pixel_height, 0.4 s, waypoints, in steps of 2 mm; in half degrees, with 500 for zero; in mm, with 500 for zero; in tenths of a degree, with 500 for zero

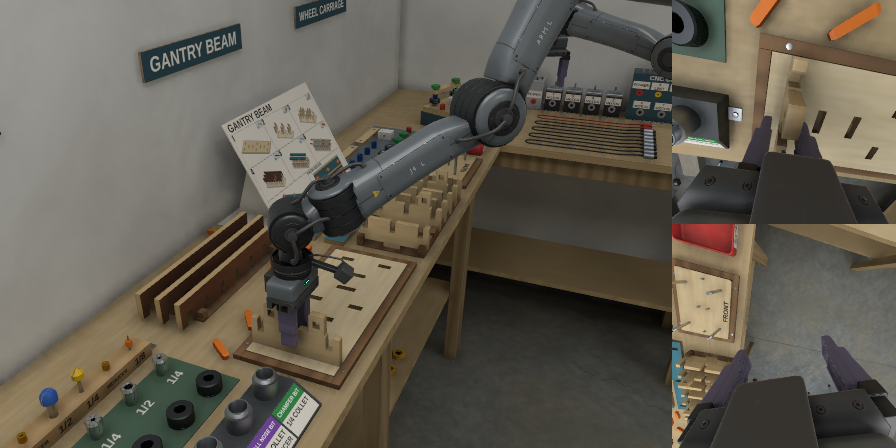R 555 425 1657, 0 100 0, 100 0 1, 94. L -76 645 848, 0 100 -1, 41 0 91, 32. Base. Camera 1551, 0 46 89, 100 1 0

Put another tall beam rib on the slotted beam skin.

R540081563 L297306475500500500501 B500500500
